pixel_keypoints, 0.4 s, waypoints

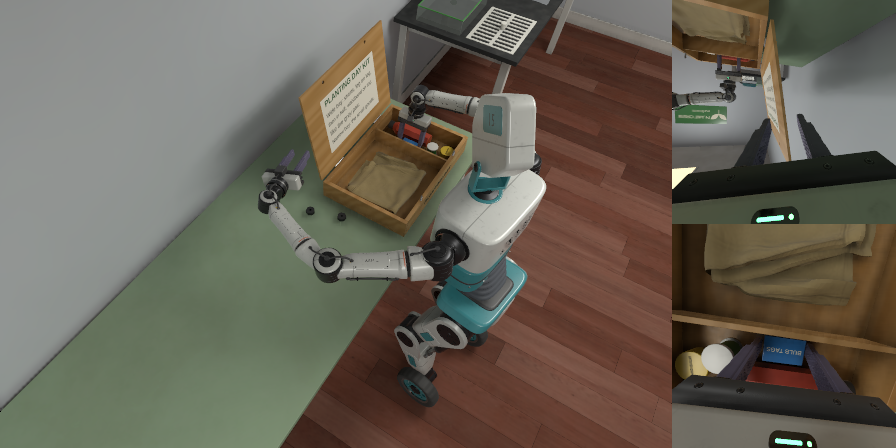R 315 -339 2196, -6 65 76, -84 -44 31, 80. L -128 -242 1784, 34 -67 66, -93 -12 35, 48. Base. Camera 1621, 0 -58 -81

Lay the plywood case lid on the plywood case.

R581321462587363464565350464 L449424503455392503472394503 B500500500
